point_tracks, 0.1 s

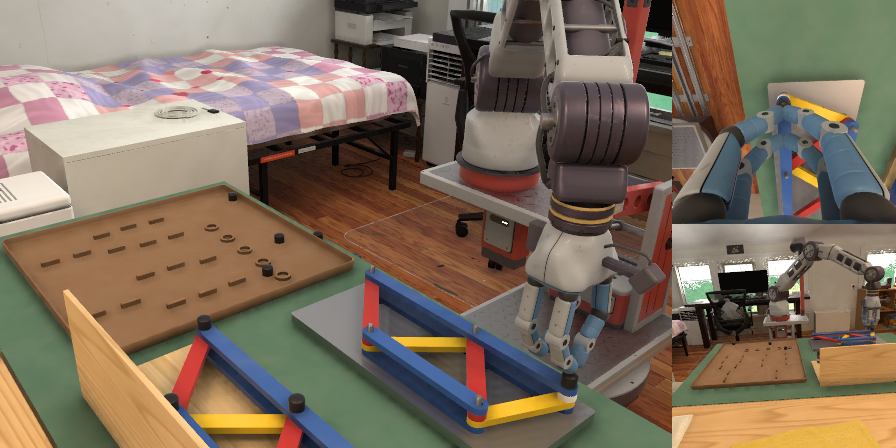R 239 135 727, 0 91 41, -79 25 -56, 0, tips 18 -6 147, 18 5 147, -18 6 146, -18 -6 146. Base. Camera 508, 1 -91 -42
0: (573.6, 249.2, 0.677)
1: (562.8, 345.5, 0.733)
2: (551.6, 352.1, 0.722)
3: (0.018, -0.006, 0.147)
4: (0.018, 0.005, 0.147)
5: (-0.018, 0.006, 0.146)
6: (-0.018, -0.006, 0.146)
base: (0.000, 0.000, 0.000)

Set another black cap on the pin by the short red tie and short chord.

0: (574.1, 246.5, 0.676)
1: (563.2, 343.2, 0.731)
2: (552.0, 349.8, 0.720)
3: (0.018, 0.002, 0.144)
4: (0.018, -0.006, 0.142)
5: (-0.018, -0.004, 0.142)
6: (-0.018, 0.004, 0.142)
